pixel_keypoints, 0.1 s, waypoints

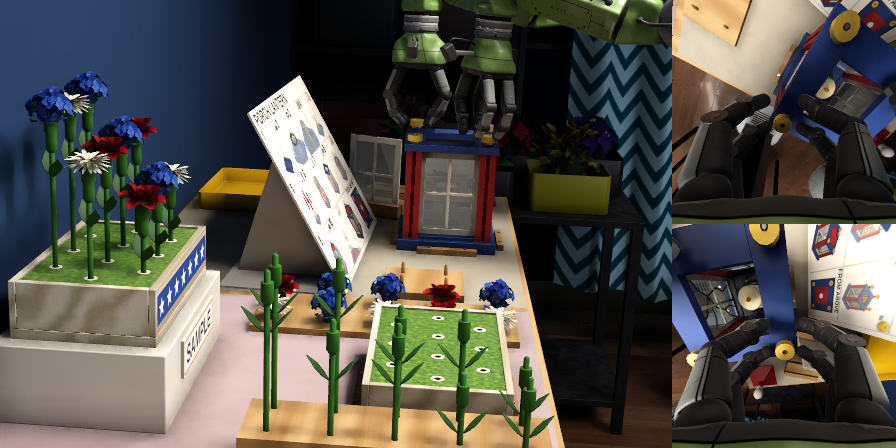R 140 -184 1959, -4 98 20, -98 -8 19, 29, tips 19 -23 146, 18 22 147, -18 23 146, -18 -23 146. L 237 -156 1841, -10 97 23, -39 -25 88, 30, tips 18 23 147, 18 -23 147, -18 -23 147, -18 23 146. Base. Camera 537, 3 -96 -26

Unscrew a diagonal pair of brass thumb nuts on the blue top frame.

R582241500587345501568343500t500507500i500493500m500493500r500508500 L651255502639360502643366506t500494500i500505500m500506500r500495500 B500500500
